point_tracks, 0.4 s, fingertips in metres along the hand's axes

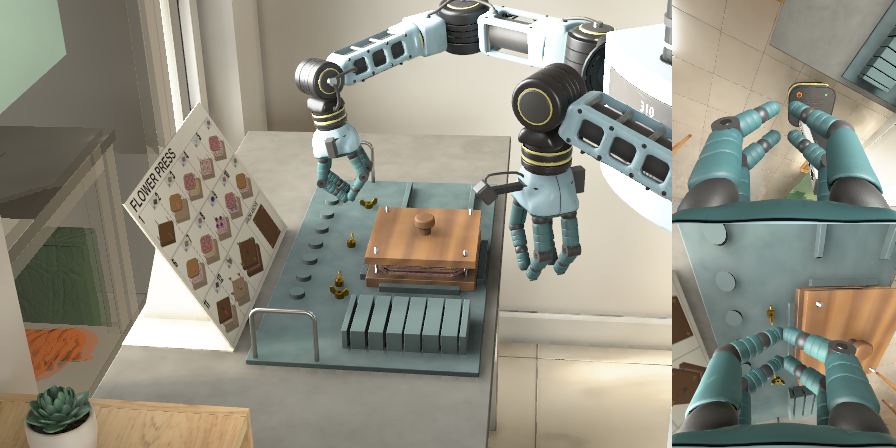R 25 -59 2030, 24 87 42, 96 -14 -25, 0, tips 19 -7 127, 19 6 127, -19 5 127, -19 -6 127. L 258 48 1402, 5 88 47, -27 -44 86, 8, tips 19 12 131, 19 -12 131, -19 -12 131, -19 12 131. Base. Camera 1028, -5 -88 -47
0: (332.7, 130.3, 1.980)
1: (343.4, 191.4, 2.033)
2: (354.0, 189.7, 2.028)
3 thumb: (0.019, -0.007, 0.127)
4 index: (0.019, 0.006, 0.127)
5 middle: (-0.019, 0.005, 0.127)
6 ring: (-0.019, -0.006, 0.127)
10: (544.9, 174.6, 1.346)
11: (536.8, 256.0, 1.413)
12: (546.1, 266.3, 1.390)
13 thumb: (0.019, 0.012, 0.131)
14 index: (0.019, -0.012, 0.131)
15 middle: (-0.019, -0.012, 0.131)
16 ring: (-0.019, 0.012, 0.131)
base: (0.000, 0.000, 0.000)

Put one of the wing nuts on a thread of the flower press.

0: (327.7, 157.7, 2.015)
1: (336.3, 217.2, 2.070)
2: (352.3, 214.6, 2.062)
3 thumb: (0.019, -0.013, 0.131)
4 index: (0.019, 0.013, 0.130)
5 middle: (-0.019, 0.013, 0.131)
6 ring: (-0.019, -0.013, 0.131)
10: (545.2, 174.7, 1.345)
11: (537.2, 256.1, 1.413)
12: (546.6, 266.4, 1.390)
